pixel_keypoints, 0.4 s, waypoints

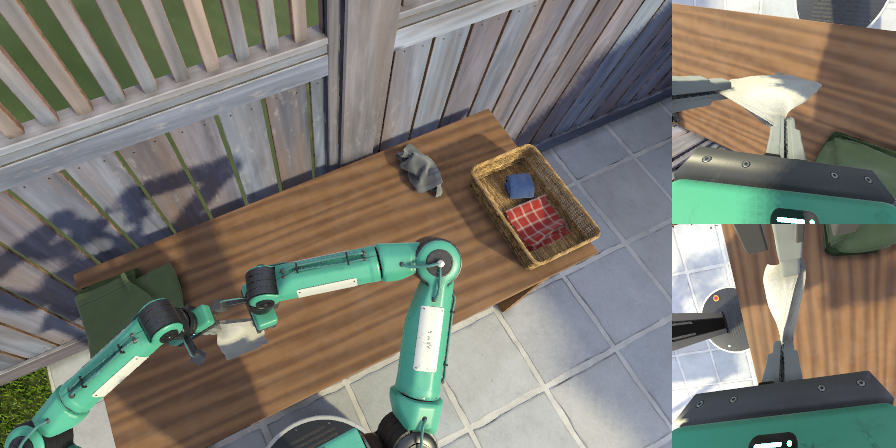R -200 240 1178, -21 51 83, -43 -81 39, 3. L -301 260 1167, 30 28 91, -85 51 12, 2. Base. Camera 2326, 1 -43 -90

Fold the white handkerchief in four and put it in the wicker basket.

R423615501422650499418633502 L349648500374658500381651500 B499384500
